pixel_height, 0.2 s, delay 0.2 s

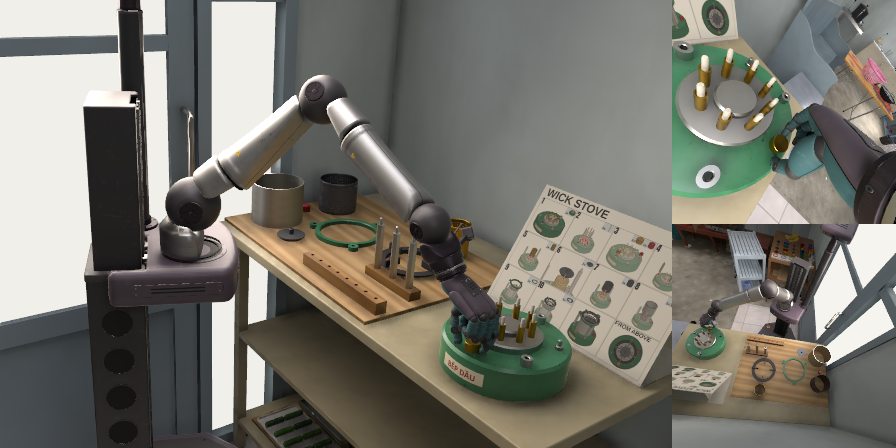R 296 689 1176, -2 100 2, 77 3 -63, 23, tips 15 20 124, 15 73 125, 6 44 73, -10 41 63, -21 38 57. Base. Camera 776, 2 37 93, 100 -6 0

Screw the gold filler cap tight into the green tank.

R473338094500390497499t500501500i500499500m500500501r500500502l500501501 B500500500
